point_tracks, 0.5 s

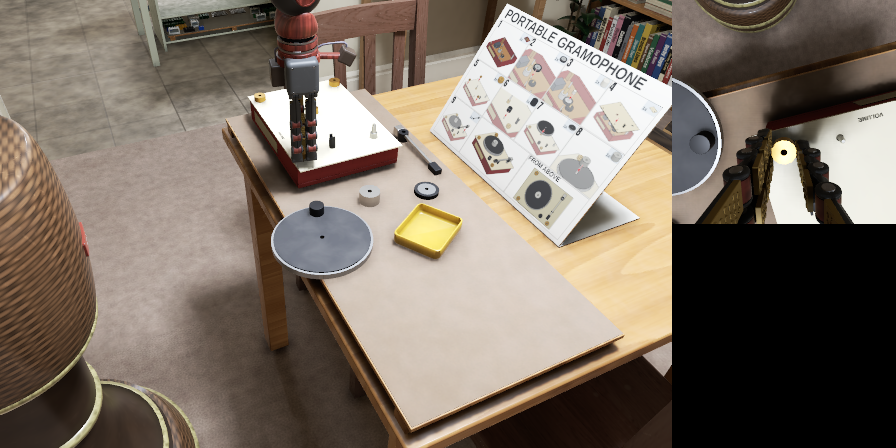R -61 -141 996, 0 76 66, -22 -64 74, 23. Base. Camera 658, 0 -76 -65
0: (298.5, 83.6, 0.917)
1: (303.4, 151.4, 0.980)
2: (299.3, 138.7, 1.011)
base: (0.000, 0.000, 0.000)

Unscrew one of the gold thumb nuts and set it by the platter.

0: (298.8, 71.3, 0.899)
1: (302.5, 140.6, 0.963)
2: (300.8, 129.2, 0.992)
